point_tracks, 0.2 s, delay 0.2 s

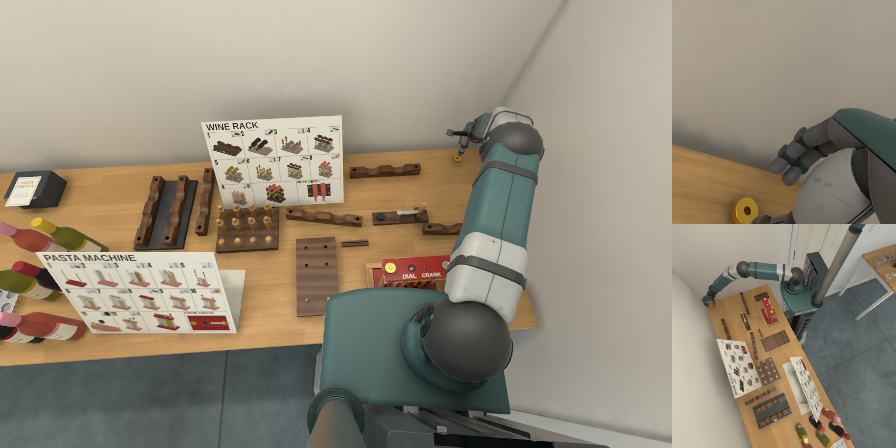R 455 -278 1084, 0 45 89, 39 -82 41, 40, tips 15 19 124, 24 74 126, 7 74 126. Base. Head 4 64. Camera 929, 0 -44 -90
0: (475.0, 120.9, 0.976)
1: (459.2, 151.9, 1.071)
2: (462.9, 140.1, 1.096)
3: (0.015, 0.019, 0.124)
4: (0.024, 0.074, 0.126)
5: (0.007, 0.074, 0.126)
base: (0.000, 0.000, 0.000)
head: (0.065, 1.110)

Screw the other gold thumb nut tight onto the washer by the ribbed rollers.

0: (475.8, 122.3, 0.985)
1: (459.9, 152.6, 1.081)
2: (463.7, 140.9, 1.105)
3: (0.016, 0.019, 0.125)
